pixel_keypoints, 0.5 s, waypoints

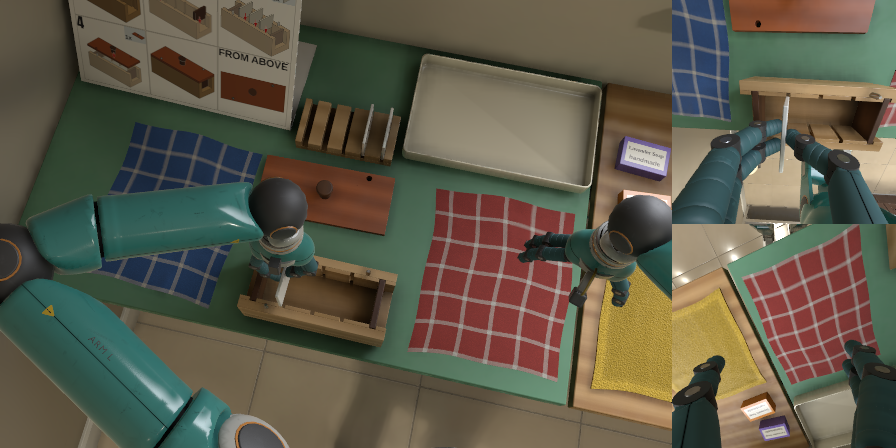R 353 75 977, 1 31 95, -86 -49 17, 126, tips 0 -75 146, 12 74 147, -12 74 147. L -78 69 998, -4 38 93, 97 22 -5, 0, tips 0 8 145, 12 -8 146, -12 -9 146. Base. Camera 1121, -1 -31 -95

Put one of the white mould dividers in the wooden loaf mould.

R765541500 L451528509457571508444566507t500485492i500512494m500511496 B500500500
